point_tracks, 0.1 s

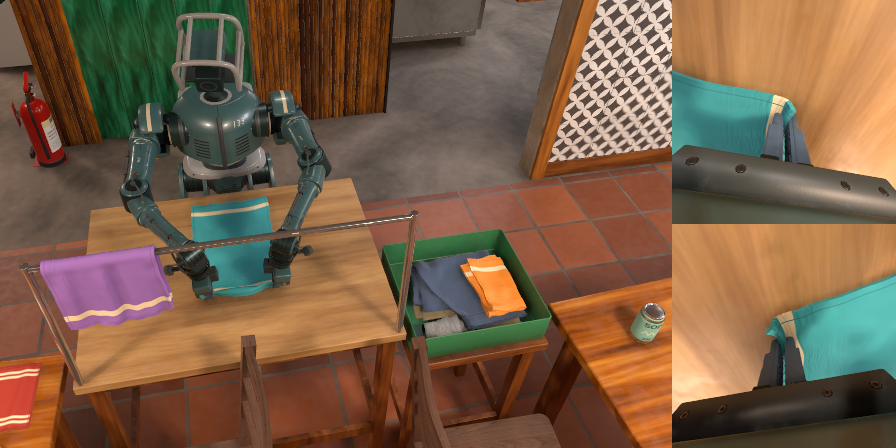R -369 202 1843, 9 58 81, -21 -78 59, 5. L -179 174 1877, -18 60 78, 20 80 -57, 5. Base. Camera 2242, 1 -72 -69
0: (198.2, 270.8, 1.746)
1: (209.3, 295.7, 1.836)
2: (208.6, 288.5, 1.851)
10: (279.5, 259.1, 1.783)
11: (275.7, 285.0, 1.870)
12: (274.5, 277.9, 1.884)
base: (0.000, 0.000, 0.000)

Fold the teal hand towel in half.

0: (198.1, 270.1, 1.747)
1: (209.0, 294.4, 1.838)
2: (208.4, 288.7, 1.849)
10: (279.3, 258.3, 1.783)
11: (275.5, 283.5, 1.871)
12: (274.5, 277.8, 1.883)
